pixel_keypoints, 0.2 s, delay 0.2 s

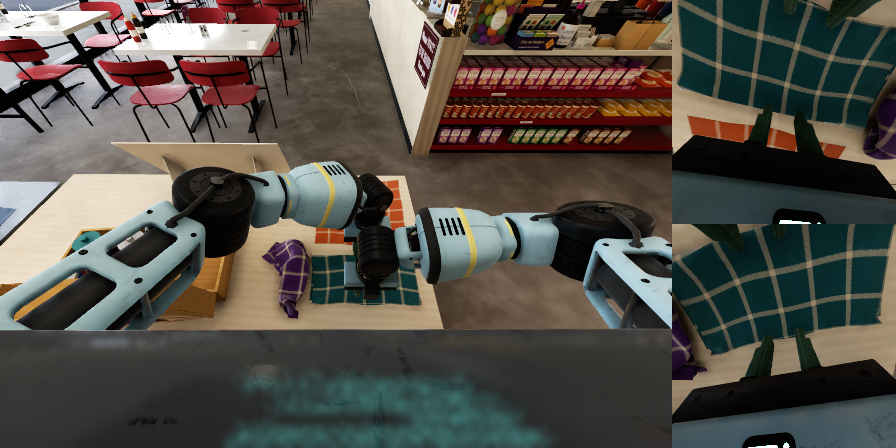R 74 167 605, 0 57 82, 100 1 -1, 30. L 75 77 677, 0 67 74, -100 0 0, 31. Base. Head 0 52. Camera 622, 0 -62 -78

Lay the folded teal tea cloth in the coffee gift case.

R533575527518603522538604523 L530503520517545518535545518 B500500500 E499500
